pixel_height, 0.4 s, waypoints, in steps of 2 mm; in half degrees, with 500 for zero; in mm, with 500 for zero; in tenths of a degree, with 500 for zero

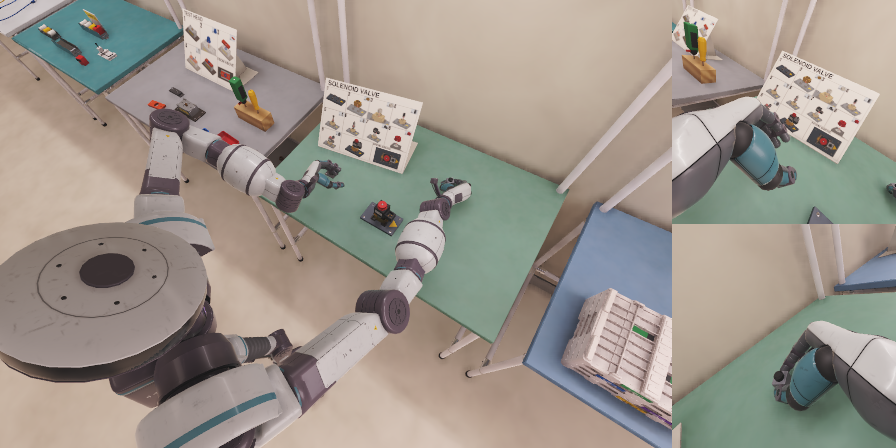R 372 1115 785, -1 58 81, 100 0 1, 10, tips 21 35 153, 24 76 154, 9 55 79. L -85 994 751, 74 64 20, 26 0 -96, 46, tips 21 -25 153, 34 -91 155, 9 -91 155. Base. Camera 1996, -8 87 48, 100 9 0

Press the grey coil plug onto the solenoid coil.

R444181464501485500490t505525493i504477492m500501500 L337177501500500500501t500501500 B500500500
